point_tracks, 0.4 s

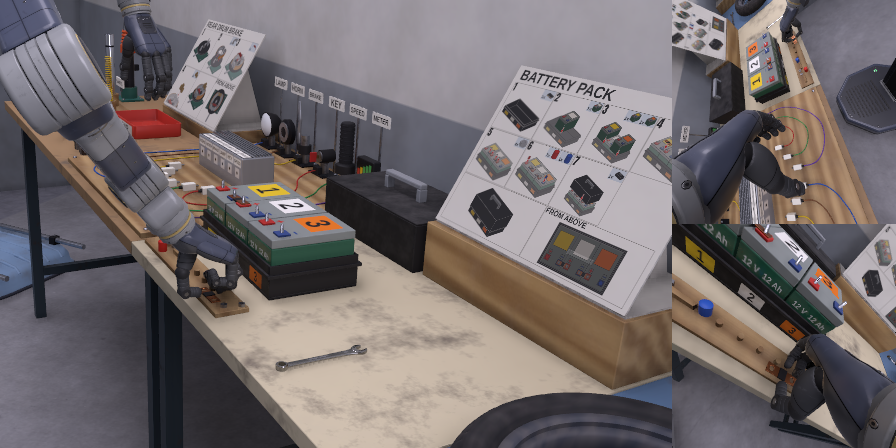R -200 116 1256, -5 94 33, 86 -12 49, 12, tips 18 28 106, 17 66 107, 7 43 75, -10 40 66, -21 39 60. L -408 -288 1642, -24 84 48, -68 -50 54, 85, tips 15 3 124, 21 -97 125, 4 -97 125, -12 -98 122, -27 -94 107. Base. Camera 534, 6 -94 -32
0: (208.0, 225.0, 1.217)
1: (198.6, 298.5, 1.249)
2: (217.4, 295.1, 1.264)
3: (0.018, 0.028, 0.106)
4: (0.017, 0.066, 0.107)
5: (0.007, 0.043, 0.075)
6: (-0.010, 0.040, 0.066)
7: (-0.021, 0.039, 0.060)
10: (143.8, 27.1, 1.584)
11: (122.9, 73.0, 1.670)
12: (150.6, 93.6, 1.613)
13: (0.015, 0.003, 0.124)
14: (0.021, -0.097, 0.125)
15: (0.004, -0.097, 0.125)
16: (-0.012, -0.098, 0.122)
17: (-0.027, -0.094, 0.107)
base: (0.000, 0.000, 0.000)

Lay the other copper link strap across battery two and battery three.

0: (209.3, 224.6, 1.218)
1: (199.9, 298.0, 1.250)
2: (218.6, 294.7, 1.265)
3: (0.017, 0.028, 0.106)
4: (0.017, 0.066, 0.108)
5: (0.006, 0.043, 0.074)
10: (143.6, 26.8, 1.584)
11: (122.7, 72.7, 1.670)
12: (150.5, 93.4, 1.613)
17: (-0.028, -0.097, 0.106)
